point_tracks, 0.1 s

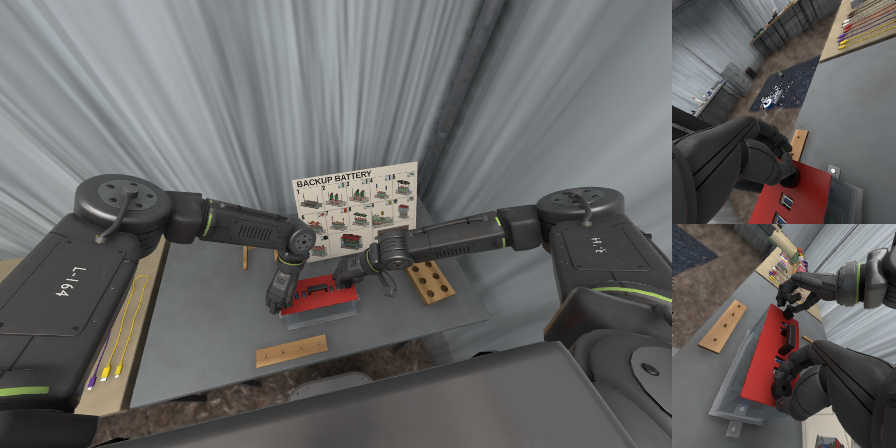R 33 167 644, 1 61 79, -99 -9 7, 14, tips 3 26 103, 20 51 104, 6 55 105, -8 33 49, -18 34 44. L -143 197 617, -1 61 79, 43 -71 55, 5, tips 17 -43 95, 20 -60 105, 5 -60 105, -8 -33 56, -18 -33 50. Base. Camera 753, 0 -61 -79
0: (348.9, 262.6, 0.549)
1: (353.2, 283.9, 0.643)
2: (340.9, 282.6, 0.645)
3: (0.003, 0.026, 0.103)
4: (0.020, 0.051, 0.104)
5: (0.006, 0.055, 0.105)
6: (-0.008, 0.033, 0.049)
7: (-0.018, 0.034, 0.044)
10: (271.7, 278.4, 0.522)
11: (283.8, 293.3, 0.624)
12: (278.6, 301.5, 0.610)
13: (0.017, -0.043, 0.095)
14: (0.020, -0.060, 0.105)
15: (0.005, -0.060, 0.105)
16: (-0.008, -0.033, 0.056)
17: (-0.018, -0.033, 0.050)
base: (0.000, 0.000, 0.000)

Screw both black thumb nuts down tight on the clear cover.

0: (350.0, 261.5, 0.551)
1: (351.0, 283.6, 0.644)
2: (344.4, 280.4, 0.649)
3: (0.021, 0.059, 0.087)
4: (0.017, 0.040, 0.100)
5: (0.004, 0.036, 0.096)
6: (-0.008, 0.034, 0.048)
7: (-0.018, 0.035, 0.043)
10: (275.6, 276.6, 0.526)
11: (291.6, 284.2, 0.641)
12: (277.2, 307.3, 0.603)
13: (0.004, 0.002, 0.102)
17: (-0.017, -0.033, 0.050)
